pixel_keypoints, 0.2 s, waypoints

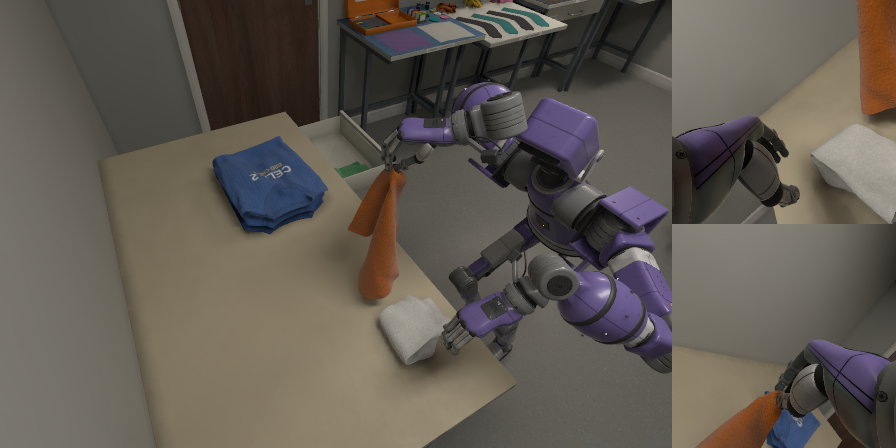R 119 -118 792, -42 55 72, -88 -44 -17, 0, tips 14 41 123, 21 55 125, 4 58 125, -12 51 122. L 264 237 813, -15 71 69, 93 -13 34, 43, tips 15 -18 124, 21 -76 126, 4 -76 126, -13 -76 122. Base. Camera 1697, 2 -69 -73

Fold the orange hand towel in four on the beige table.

R591358510560422508553418509t504517493i498488495m501494497r500500500 L646617500634661499612670501t500500500i500501500m500500500r500501500 B500500500
